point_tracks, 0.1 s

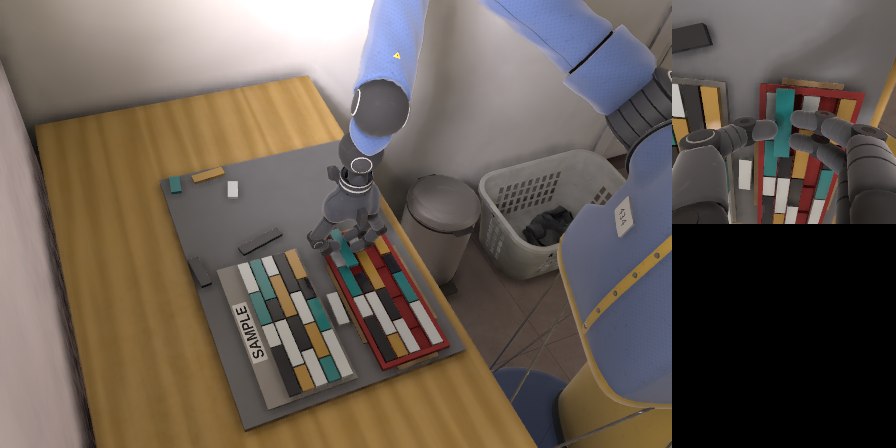R 15 45 1263, -10 64 76, 90 -26 34, 14, tips 0 -19 159, 15 17 160, -15 17 160. Base. Camera 1033, 9 -64 -76
0: (349.9, 205.8, 1.171)
1: (335.0, 247.9, 1.257)
2: (350.3, 243.2, 1.269)
3: (0.000, -0.019, 0.159)
4: (0.015, 0.017, 0.160)
5: (-0.015, 0.017, 0.160)
base: (0.000, 0.000, 0.000)

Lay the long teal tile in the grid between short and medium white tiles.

0: (355.7, 210.1, 1.174)
1: (344.0, 250.9, 1.263)
2: (353.0, 248.2, 1.269)
3: (0.000, -0.014, 0.156)
4: (0.015, 0.014, 0.159)
5: (-0.015, 0.014, 0.159)
